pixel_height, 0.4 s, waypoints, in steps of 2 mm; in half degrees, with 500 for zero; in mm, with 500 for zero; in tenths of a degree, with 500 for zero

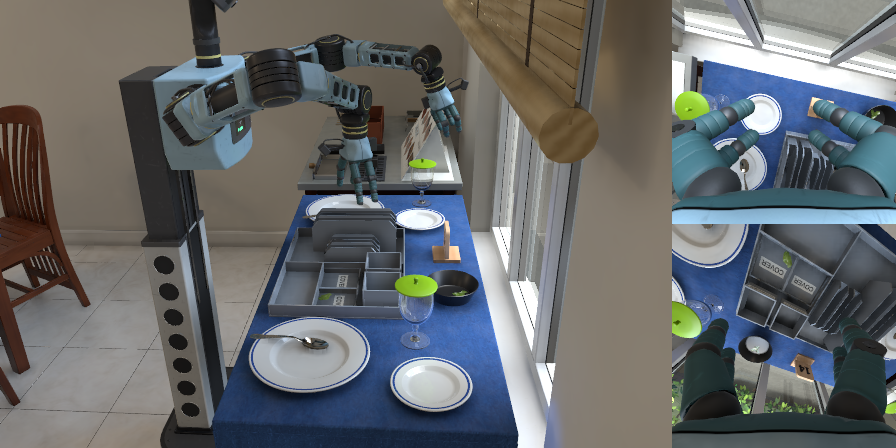R 28 534 1351, 0 100 0, -35 0 94, 112, tips 19 -66 131, 19 66 131, -19 67 131, -19 -67 131. L 314 496 1689, 34 94 4, 10 0 -100, 54, tips 19 35 118, 19 -35 118, -19 -35 118, -19 35 118. Base. Camera 1591, -2 42 91, 100 4 0

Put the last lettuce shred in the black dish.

R327236459526482477500t500500500i500500500m500500500r500500500 L449130548500500500501t500500500i500500500m500500500r500500500
